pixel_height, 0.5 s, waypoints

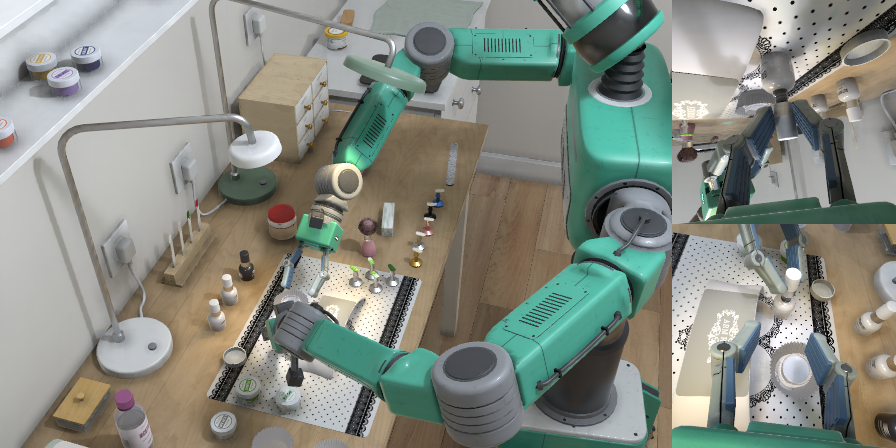R -104 1038 1069, -35 57 -74, -90 0 43, 45. L -140 1057 983, -27 68 68, -93 0 -37, 19. Base. Camera 1121, -2 64 77, 100 4 0

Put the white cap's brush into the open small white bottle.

L279331054501499501481 B500500500
